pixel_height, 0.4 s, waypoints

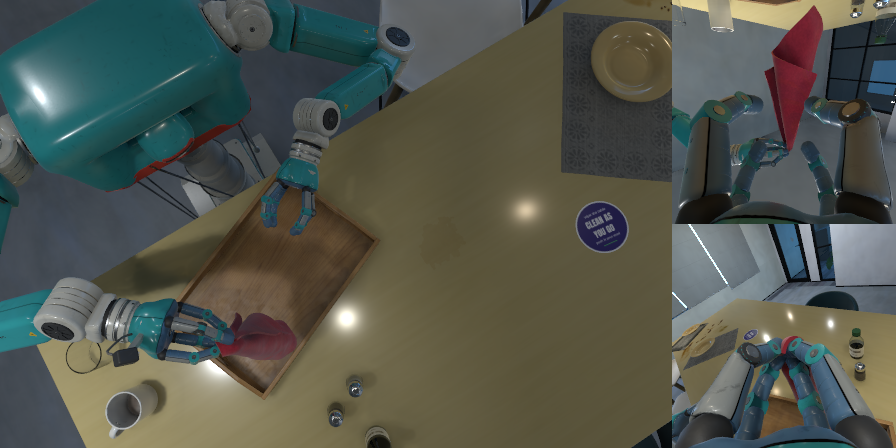R -171 658 -68, 96 17 -21, -24 90 -37, 5, tips 0 -8 125, 5 0 123, 0 10 128, -6 0 124. L -110 831 128, -30 17 -94, 71 70 -10, 55, tips 0 34 123, 34 0 123, 0 -34 123, -34 0 123. Camera 1106, -1 99 15, 100 1 0

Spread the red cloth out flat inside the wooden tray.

R223340448500500500495t500531475i465500466m500453455r538500462 L283224275502500500499t500500500i500500500m500500500r500500500
